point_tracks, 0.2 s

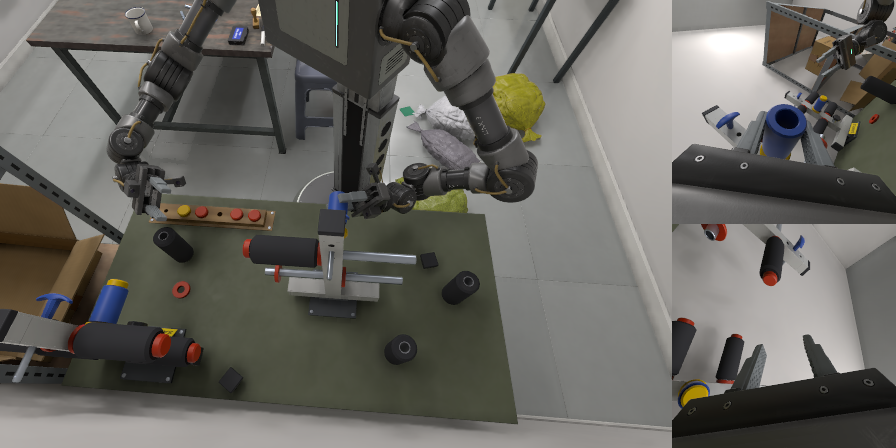R -376 -44 686, 68 37 -63, 28 -93 -25, 52. L 4 -50 758, -81 11 -57, -50 36 79, 46. Base. Camera 884, 0 -45 -89
0: (144.2, 185.9, 0.761)
1: (158.8, 218.2, 0.695)
2: (163.7, 186.7, 0.677)
10: (373.9, 198.8, 0.826)
11: (329.8, 207.6, 0.784)
12: (343.7, 196.3, 0.732)
base: (0.000, 0.000, 0.000)

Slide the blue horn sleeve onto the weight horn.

0: (144.2, 186.0, 0.761)
1: (158.8, 218.3, 0.695)
2: (163.7, 186.8, 0.677)
10: (373.4, 208.7, 0.813)
11: (329.6, 217.9, 0.766)
12: (341.6, 208.6, 0.722)
